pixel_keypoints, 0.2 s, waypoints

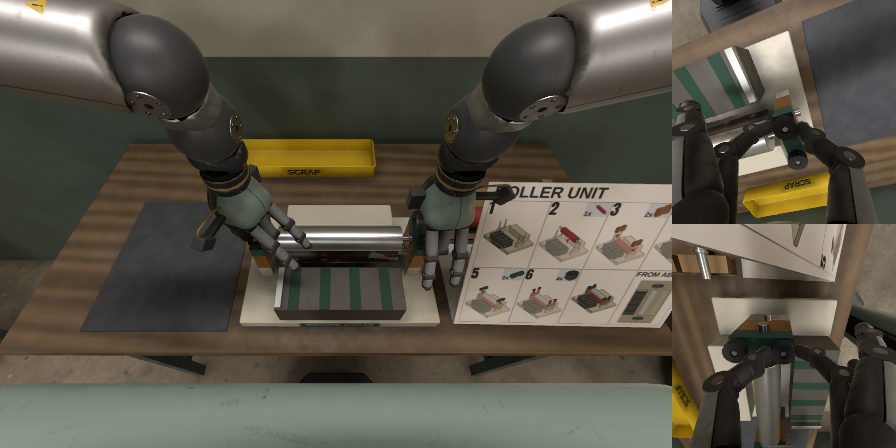R 163 27 496, 0 58 82, 10 81 -58, 23, tips 0 -22 145, 23 84 143, 0 19 147, -23 84 143. L -146 26 496, 0 57 82, -92 -32 22, 23, tips 0 22 145, 23 -93 137, 0 -18 147, -23 -93 137. Base. Head 0 55. Camera 557, 0 -57 -82

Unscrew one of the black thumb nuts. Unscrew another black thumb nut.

R610456500582505503594538499t500500500i500500499m500501500r500500499 L399454498406516495431525502t500500500i500499499m500498500r500498499 B500500500
